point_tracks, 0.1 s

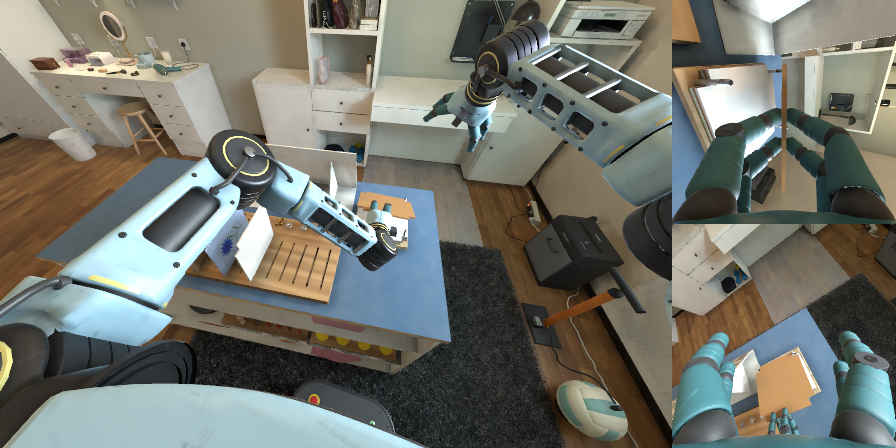R 292 -241 555, 14 5 99, 76 63 -14, 112, tips 19 -66 131, 19 66 131, -19 66 131, -19 -66 131. L 126 -34 673, 18 -41 89, 15 -88 -44, 0, tips 19 8 131, 19 -8 130, -19 -8 130, -19 8 130. Base. Head 17 50. Camera 1425, 0 -64 -76
0: (476.2, 96.3, 0.436)
1: (431.2, 110.7, 0.564)
2: (475.5, 141.2, 0.545)
3: (0.019, -0.066, 0.131)
4: (0.019, 0.066, 0.131)
5: (-0.019, 0.066, 0.131)
6: (-0.019, -0.066, 0.131)
10: (376.3, 229.0, 0.566)
11: (377.8, 208.5, 0.669)
12: (376.2, 214.5, 0.678)
13: (0.019, 0.008, 0.131)
14: (0.019, -0.008, 0.130)
15: (-0.019, -0.008, 0.130)
16: (-0.019, 0.008, 0.130)
base: (0.000, 0.000, 0.000)
head: (0.295, 0.866)

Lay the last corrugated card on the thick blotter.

0: (476.2, 96.3, 0.436)
1: (431.2, 110.7, 0.564)
2: (475.6, 141.2, 0.545)
10: (375.8, 231.9, 0.575)
11: (377.4, 211.2, 0.678)
12: (375.8, 217.1, 0.687)
13: (0.019, -0.005, 0.125)
14: (0.019, 0.014, 0.118)
15: (-0.019, 0.015, 0.117)
16: (-0.019, -0.014, 0.118)
